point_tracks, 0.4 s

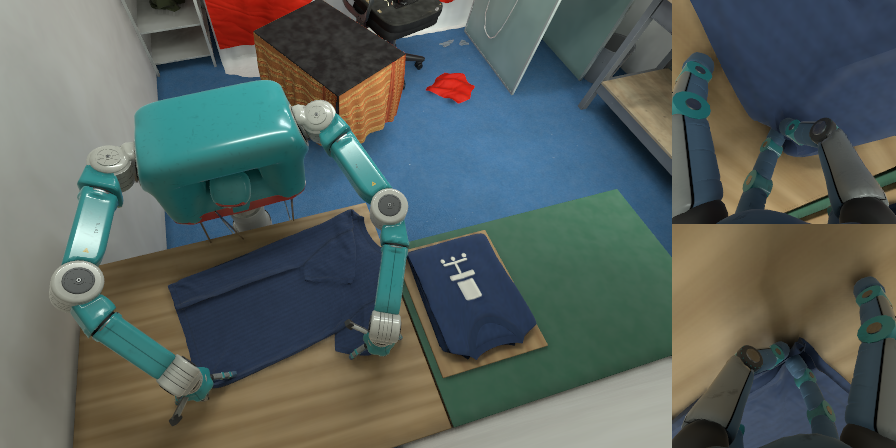R -356 448 1033, -1 51 86, -45 -77 45, 0, tips 0 -3 123, 75 0 122, 0 11 123, -81 0 120. L 115 353 1086, 0 51 86, -36 -80 47, 0, tips 0 4 121, 76 0 122, 0 -5 127, -75 0 122. Base. Camera 1132, 0 -50 -86
0: (190.7, 380.6, 0.930)
1: (205.7, 390.9, 1.029)
2: (203.5, 383.7, 1.038)
3: (0.000, -0.003, 0.123)
4: (0.075, 0.000, 0.122)
5: (0.000, 0.011, 0.123)
6: (-0.081, 0.000, 0.120)
10: (379.5, 335.4, 0.983)
11: (373.8, 342.6, 1.091)
12: (376.7, 349.2, 1.082)
13: (0.000, 0.004, 0.121)
14: (0.076, 0.000, 0.122)
15: (0.000, -0.005, 0.127)
16: (-0.075, 0.000, 0.122)
base: (0.000, 0.000, 0.000)

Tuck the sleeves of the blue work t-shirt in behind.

0: (190.7, 381.0, 0.929)
1: (205.5, 390.6, 1.029)
2: (203.3, 383.5, 1.038)
3: (0.000, 0.027, 0.095)
5: (0.000, -0.031, 0.082)
6: (-0.085, 0.000, 0.117)
10: (379.0, 335.0, 0.982)
11: (373.7, 342.3, 1.090)
12: (376.5, 349.0, 1.080)
13: (0.000, -0.024, 0.096)
15: (0.000, 0.042, 0.074)
